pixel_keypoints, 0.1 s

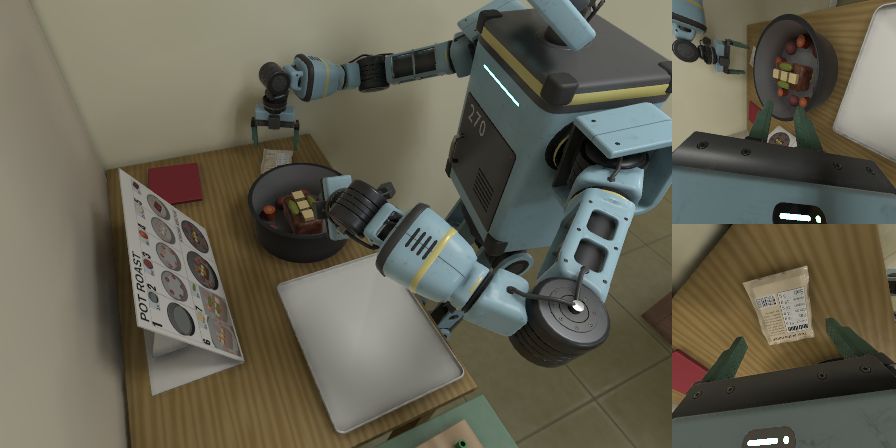R -186 -245 1220, -8 73 68, 100 4 8, 110. L -20 -36 809, -26 -7 96, 13 99 10, 30. Base. Camera 808, 8 -68 -72

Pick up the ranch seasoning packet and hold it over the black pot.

R440340519 L504474500 B500500500
